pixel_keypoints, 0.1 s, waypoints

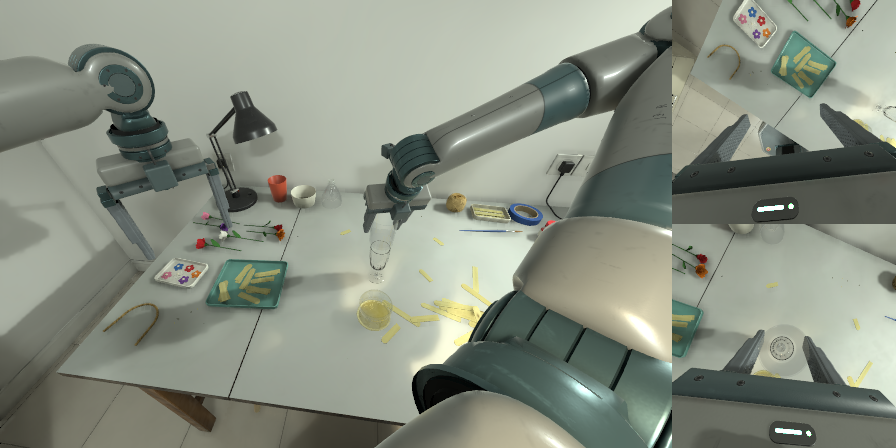R 119 4 664, -6 43 90, 99 -9 11, 70. L -276 20 479, 0 77 64, 79 -40 47, 128. Camera 623, 0 -77 -64

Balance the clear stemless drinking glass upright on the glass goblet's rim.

R555474514528508513558504511 L327431500393492500310541500
